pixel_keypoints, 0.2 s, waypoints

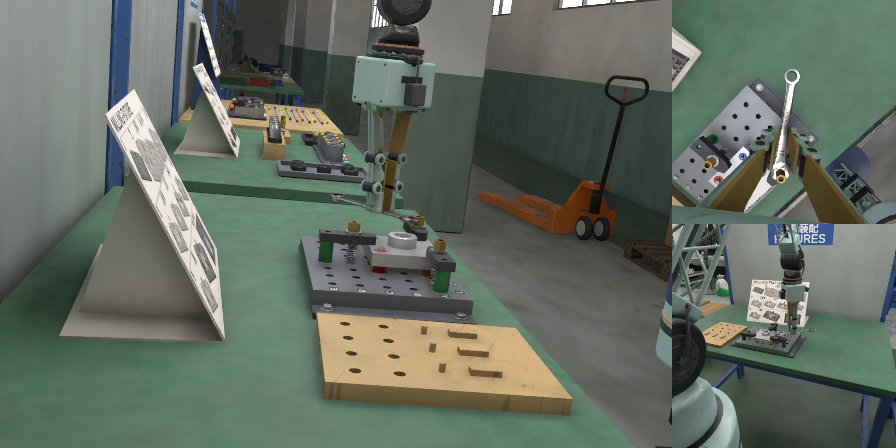R 79 -44 1392, -10 97 22, 73 -8 68, 18. Camera 351, 10 -97 -22

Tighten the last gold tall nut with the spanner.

R553360498542461503550460494
